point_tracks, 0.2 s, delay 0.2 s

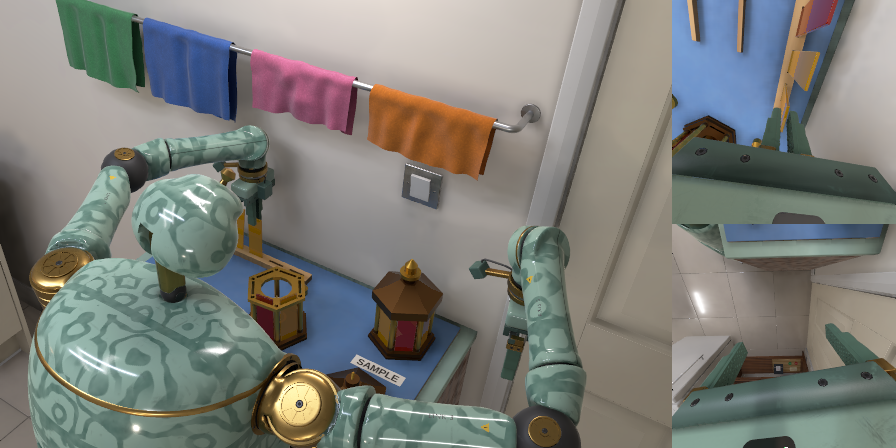R 301 209 1153, -3 80 59, 33 -55 76, 110. L -197 -14 1646, -4 80 60, 52 -49 70, 10. Base. Camera 1119, 4 -80 -60
0: (526.3, 293.7, 1.082)
1: (506.9, 373.6, 1.103)
2: (517.2, 320.7, 1.203)
10: (251.9, 175.3, 1.575)
11: (257.4, 214.1, 1.657)
12: (249.9, 220.1, 1.636)
base: (0.000, 0.000, 0.000)

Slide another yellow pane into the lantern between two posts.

0: (526.3, 293.7, 1.082)
1: (507.0, 373.7, 1.103)
2: (517.2, 320.7, 1.203)
10: (251.6, 173.3, 1.571)
11: (255.9, 213.2, 1.650)
12: (251.0, 217.2, 1.636)
